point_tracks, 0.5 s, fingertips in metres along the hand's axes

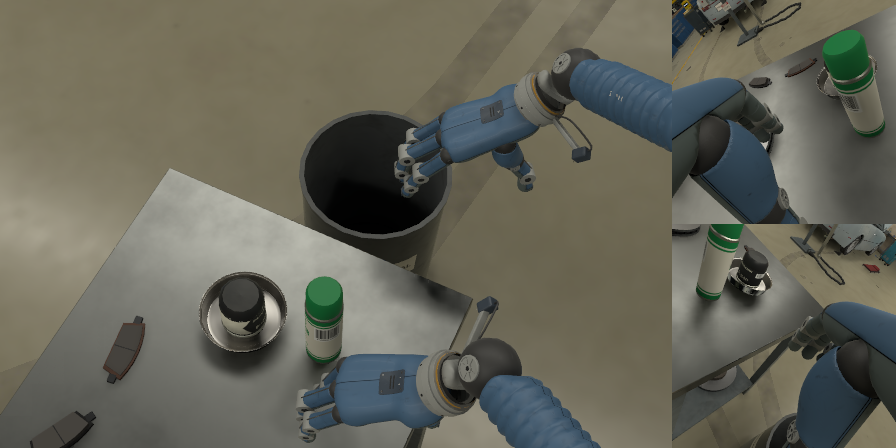R 231 -70 1788, -2 51 86, -100 1 -3, 154, tips 26 -32 187, 37 179 191, 7 180 192, -22 181 186. L 56 291 1554, -2 51 86, 99 11 -4, 154, tips 26 17 196, 37 -167 199, 7 -168 200, -22 -169 194. Camera 2553, 2 -50 -86
0: (473.9, 145.3, 1.684)
1: (512.5, 183.7, 1.790)
2: (415.9, 184.2, 1.785)
3 thumb: (0.026, -0.032, 0.187)
4 index: (0.037, 0.179, 0.191)
5 middle: (0.007, 0.180, 0.192)
6 ring: (-0.022, 0.181, 0.186)
10: (375.1, 381.5, 1.450)
11: (426.9, 416.5, 1.550)
12: (315.8, 403.6, 1.558)
13 thumb: (0.026, 0.017, 0.196)
14 index: (0.037, -0.167, 0.199)
15 middle: (0.007, -0.168, 0.200)
16 ring: (-0.022, -0.169, 0.194)

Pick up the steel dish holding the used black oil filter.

0: (397.7, 157.0, 1.651)
1: (437.8, 193.0, 1.763)
2: (340.4, 199.0, 1.743)
3 thumb: (0.026, -0.020, 0.192)
4 index: (0.037, 0.173, 0.193)
5 middle: (0.007, 0.177, 0.192)
10: (375.0, 381.6, 1.451)
11: (426.9, 416.3, 1.550)
12: (315.8, 403.5, 1.558)
